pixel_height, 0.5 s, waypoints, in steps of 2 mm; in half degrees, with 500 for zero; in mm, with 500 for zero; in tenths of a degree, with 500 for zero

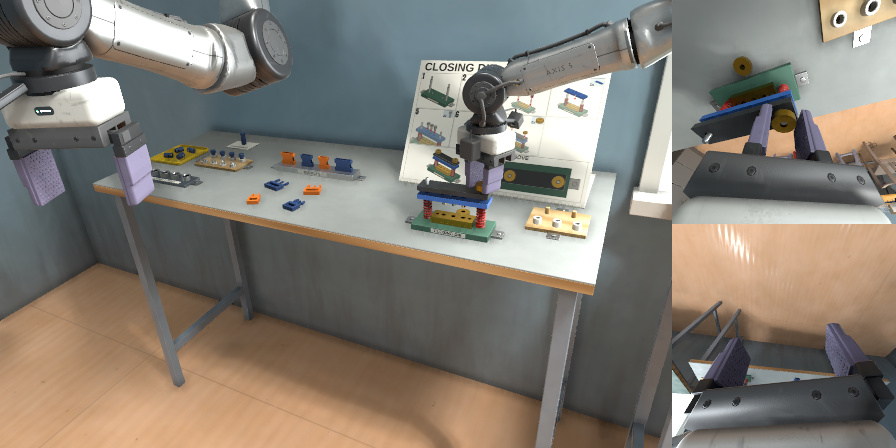R -265 185 470, 0 100 0, -99 0 16, 94. L 245 394 873, 0 100 0, 52 0 -85, 31. Base. Camera 1304, -4 47 88, 100 8 0

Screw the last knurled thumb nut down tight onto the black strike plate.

L482176460500500500508 B500500500
